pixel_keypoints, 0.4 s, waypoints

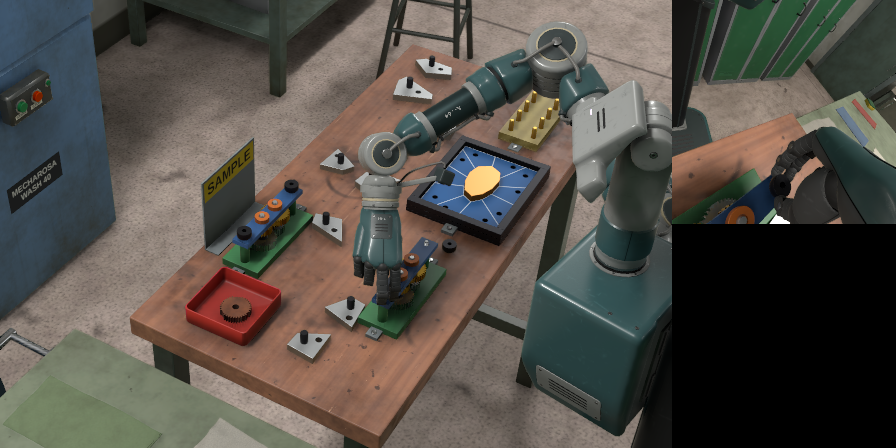R 81 106 1827, -3 77 64, -2 64 -77, 16, tips 7 32 123, 25 60 125, 6 64 125, -9 40 59, -21 41 53. Base. Camera 1347, 3 -76 -65

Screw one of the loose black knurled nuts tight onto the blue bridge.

R552510500548588497547601503t517520494i497490497m499488496r499501498l500501498 B500500500
